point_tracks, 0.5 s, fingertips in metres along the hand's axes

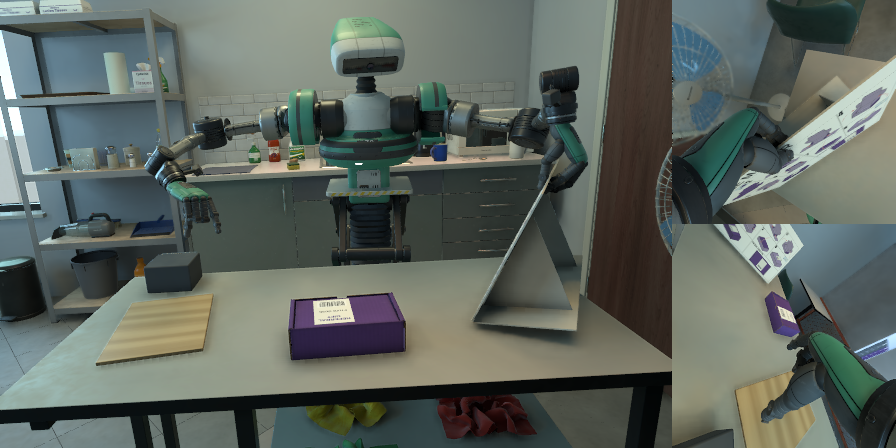R -335 19 1102, 14 99 3, 83 -10 -56, 72, tips 15 -12 123, 15 105 123, 7 44 74, -10 41 66, -22 39 59. L 461 -82 964, -37 79 49, -74 -57 35, 0, tips 15 -39 124, 21 -51 126, 5 -51 125, -12 -49 121, -27 -48 108. Base. Camera 456, -5 -97 -25
0: (194.0, 182.9, 1.098)
1: (189.5, 232.0, 1.127)
2: (213.6, 228.8, 1.076)
3 thumb: (0.015, -0.012, 0.123)
4 index: (0.015, 0.105, 0.123)
5 middle: (0.007, 0.044, 0.074)
6 ring: (-0.010, 0.041, 0.066)
7 little: (-0.022, 0.039, 0.059)
10: (580.8, 137.3, 0.905)
11: (541.2, 183.2, 0.968)
12: (549.6, 188.1, 0.961)
13 thumb: (0.015, -0.039, 0.124)
14 index: (0.021, -0.051, 0.126)
15 middle: (0.005, -0.051, 0.125)
16 ring: (-0.012, -0.049, 0.121)
17 little: (-0.027, -0.048, 0.108)
base: (0.000, 0.000, 0.000)

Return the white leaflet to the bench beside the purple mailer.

0: (194.0, 182.9, 1.098)
1: (189.5, 232.0, 1.128)
2: (213.6, 228.7, 1.076)
3 thumb: (0.015, -0.013, 0.123)
5 middle: (0.007, 0.043, 0.074)
7 little: (-0.021, 0.039, 0.059)
10: (548.0, 137.8, 0.924)
11: (515.3, 181.0, 1.003)
12: (522.1, 186.2, 0.992)
13 thumb: (0.019, -0.074, 0.105)
14 index: (0.018, -0.028, 0.114)
15 middle: (0.005, -0.047, 0.123)
16 ring: (-0.011, -0.044, 0.118)
